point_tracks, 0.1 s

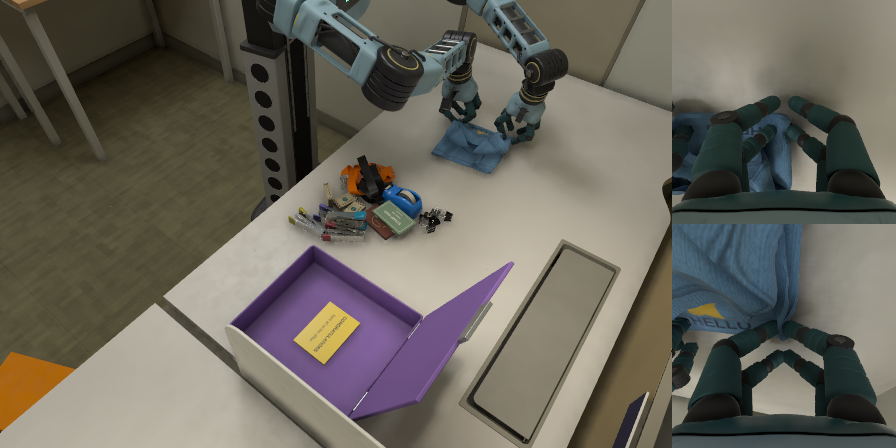R 330 -284 1268, 23 54 81, -84 -30 44, 0, tips 19 -11 129, 19 6 128, -19 5 128, -19 -6 127. L 453 -232 1225, 1 47 88, 85 47 -26, 7, tips 19 12 130, 19 -11 130, -19 -16 131, -19 11 130. Base. Camera 1563, 0 -64 -77
0: (458.4, 80.1, 1.171)
1: (463.0, 116.5, 1.264)
2: (455.7, 114.9, 1.273)
3: (0.019, -0.011, 0.129)
4: (0.019, 0.006, 0.128)
5: (-0.019, 0.005, 0.128)
6: (-0.019, -0.006, 0.127)
10: (528.4, 99.5, 1.119)
11: (517.0, 134.6, 1.221)
12: (507.1, 130.2, 1.228)
13: (0.019, 0.012, 0.130)
14: (0.019, -0.011, 0.130)
15: (-0.019, -0.016, 0.131)
16: (-0.019, 0.011, 0.130)
base: (0.000, 0.000, 0.000)

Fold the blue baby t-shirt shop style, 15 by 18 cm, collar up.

0: (458.3, 80.7, 1.172)
1: (462.7, 116.8, 1.265)
2: (455.5, 115.3, 1.274)
3: (0.019, 0.002, 0.124)
4: (0.019, -0.010, 0.119)
5: (-0.019, -0.010, 0.119)
6: (-0.019, 0.010, 0.119)
10: (528.2, 100.2, 1.120)
11: (516.2, 134.8, 1.223)
12: (508.0, 131.2, 1.229)
13: (0.019, 0.010, 0.129)
14: (0.019, -0.006, 0.128)
15: (-0.019, -0.010, 0.129)
16: (-0.019, 0.006, 0.128)
